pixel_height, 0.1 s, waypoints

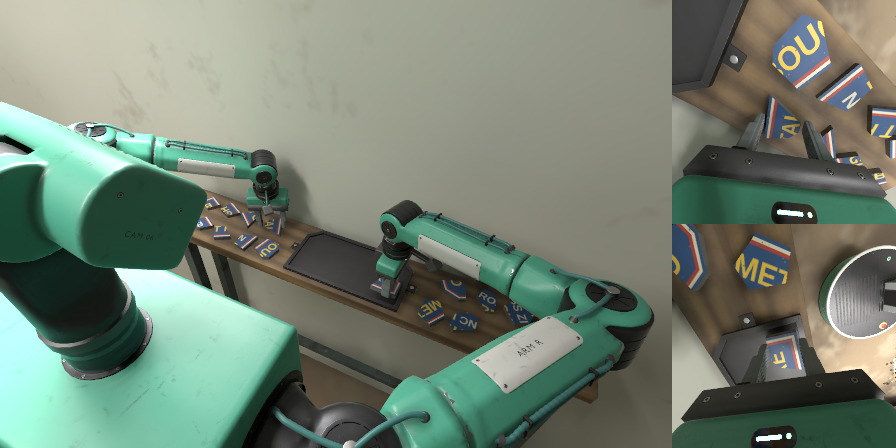R 137 729 577, -1 100 0, -51 -1 -86, 44. L -186 753 824, -1 100 9, -100 -1 0, 56. Base. Camera 780, 0 68 74, 100 0 0

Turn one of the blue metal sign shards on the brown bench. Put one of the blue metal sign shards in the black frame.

R389284046500497501494 L271220037502512500500 B500500500
